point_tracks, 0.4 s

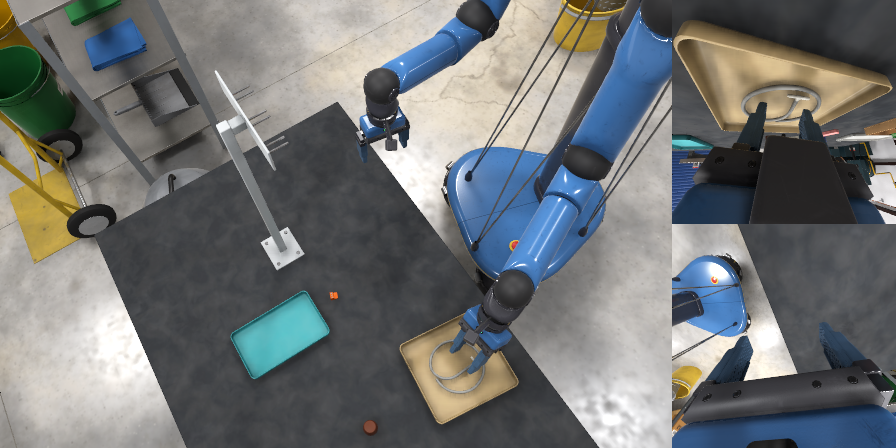R 115 -184 1369, 9 46 88, -93 36 -10, 94. L 286 295 1241, -28 75 60, 55 64 -53, 48. Camera 2155, -10 -41 -90
0: (381.3, 116.4, 1.263)
1: (403.6, 139.2, 1.375)
2: (360.6, 155.7, 1.364)
10: (488.9, 321.7, 1.169)
11: (475.0, 368.5, 1.223)
12: (454.2, 344.8, 1.259)

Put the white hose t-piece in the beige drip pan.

10: (489.3, 320.7, 1.166)
11: (475.4, 367.6, 1.220)
12: (454.5, 343.9, 1.256)
